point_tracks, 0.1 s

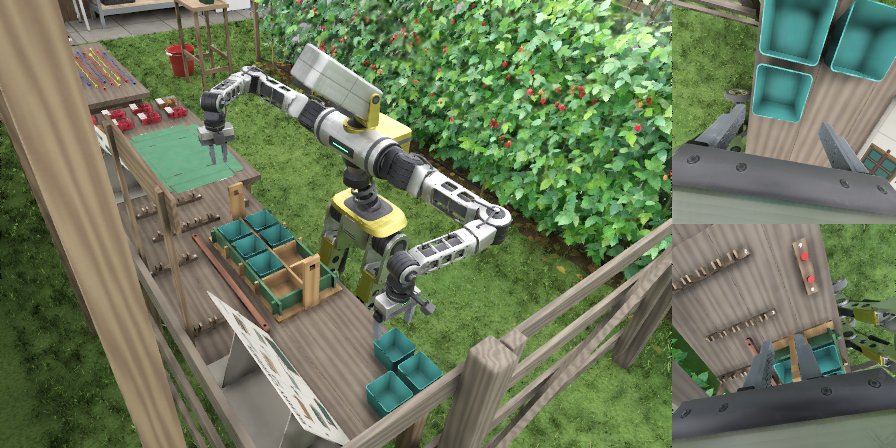R -401 -222 1670, -4 79 61, 89 -25 38, 28. L 147 265 1262, -5 79 62, -81 33 -48, 95. Base. Camera 1105, 4 -79 -61
0: (214.4, 126.5, 1.597)
1: (211.4, 159.8, 1.661)
2: (225.1, 157.0, 1.680)
10: (397.4, 292.9, 1.188)
11: (374.5, 334.8, 1.235)
12: (408.0, 315.9, 1.290)
base: (0.000, 0.000, 0.000)

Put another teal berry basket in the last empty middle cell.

0: (214.2, 126.5, 1.597)
1: (211.3, 159.7, 1.661)
2: (224.9, 157.0, 1.679)
10: (400.3, 302.6, 1.198)
11: (377.5, 344.0, 1.244)
12: (410.7, 324.9, 1.299)
